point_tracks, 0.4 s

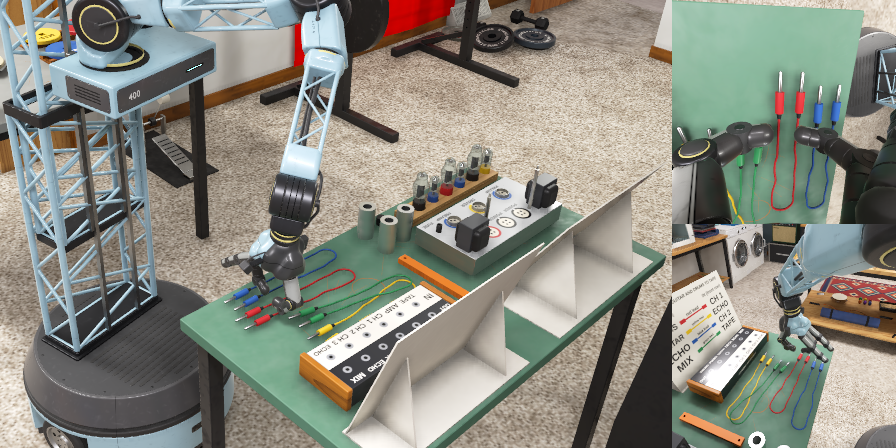R -138 157 1779, -20 75 63, -63 -60 50, 22, tips 0 -24 158, 30 124 157, 0 22 160, -30 119 162. Base. Camera 1184, 5 -83 -55
0: (278.7, 256.3, 1.703)
1: (275.4, 303.7, 1.769)
2: (263.6, 290.8, 1.790)
3: (0.000, -0.024, 0.158)
4: (0.030, 0.124, 0.157)
5: (0.000, 0.022, 0.160)
6: (-0.030, 0.119, 0.162)
base: (0.000, 0.000, 0.000)

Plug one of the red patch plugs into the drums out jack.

0: (275.1, 273.1, 1.726)
1: (272.9, 320.3, 1.789)
2: (261.2, 308.0, 1.810)
4: (0.030, 0.124, 0.158)
5: (0.000, 0.021, 0.160)
6: (-0.030, 0.124, 0.156)
